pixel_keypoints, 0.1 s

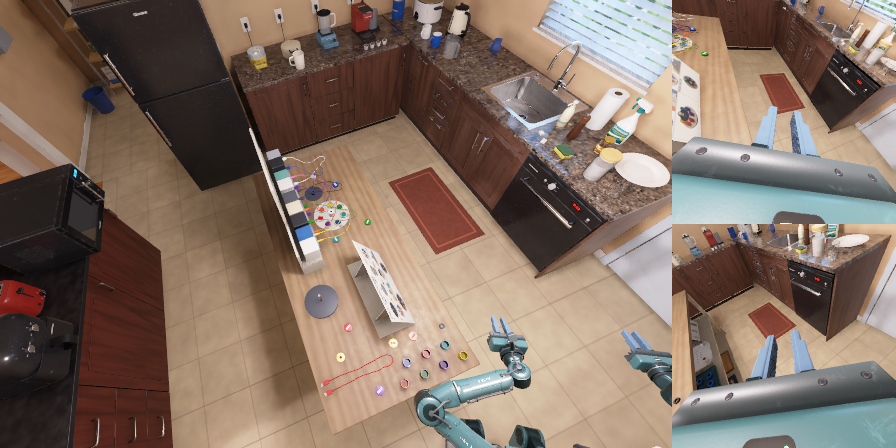R 1043 393 1025, 15 -55 82, 99 6 -13, 21. L 606 362 1083, 15 -54 83, 99 6 -14, 21. Base. Camera 1508, -8 -53 -84

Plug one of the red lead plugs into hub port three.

R817712500 L671686500 B494503496
